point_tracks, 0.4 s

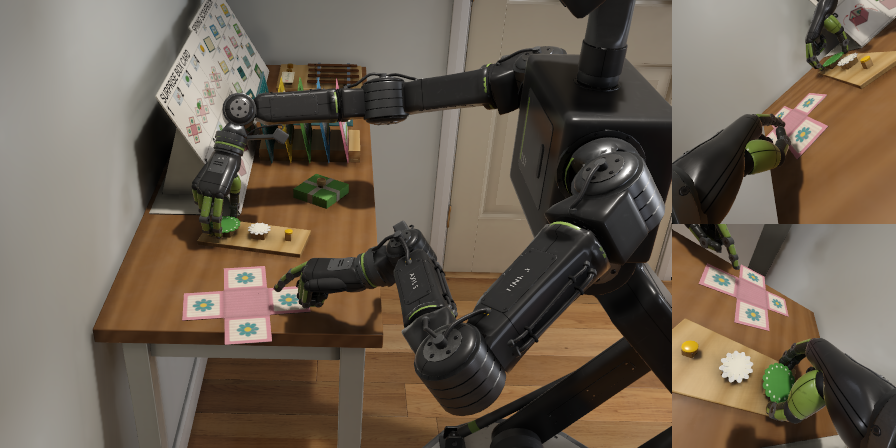R -223 -3 1524, -3 87 50, -38 45 -81, 59, tips 15 9 125, 24 84 126, 6 83 125, -10 41 64, -21 39 58. L -45 143 1314, -37 75 55, 91 42 3, 0, tips 33 -78 95, 29 -110 121, 5 -40 64, -10 -38 58, -22 -37 55. Base. Camera 1626, 2 -85 -52
0: (220.1, 167.0, 1.464)
1: (232.8, 212.6, 1.556)
2: (213.0, 230.5, 1.492)
3: (0.015, 0.009, 0.125)
4: (0.024, 0.084, 0.126)
5: (0.006, 0.083, 0.125)
6: (-0.010, 0.041, 0.064)
7: (-0.021, 0.039, 0.058)
10: (334.2, 255.3, 1.248)
11: (314.0, 308.6, 1.314)
12: (303.4, 303.7, 1.314)
13: (0.033, -0.078, 0.095)
14: (0.029, -0.110, 0.121)
15: (0.005, -0.040, 0.064)
16: (-0.010, -0.038, 0.058)
17: (-0.022, -0.037, 0.055)
base: (0.000, 0.000, 0.000)

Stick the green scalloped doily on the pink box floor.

0: (220.3, 163.7, 1.461)
1: (232.7, 209.7, 1.552)
2: (213.4, 227.2, 1.489)
3: (0.015, 0.010, 0.125)
4: (0.024, 0.083, 0.126)
6: (-0.010, 0.040, 0.064)
7: (-0.021, 0.040, 0.058)
10: (334.1, 255.3, 1.248)
11: (313.9, 308.7, 1.314)
12: (303.4, 303.8, 1.314)
14: (0.029, -0.111, 0.121)
17: (-0.021, -0.038, 0.055)
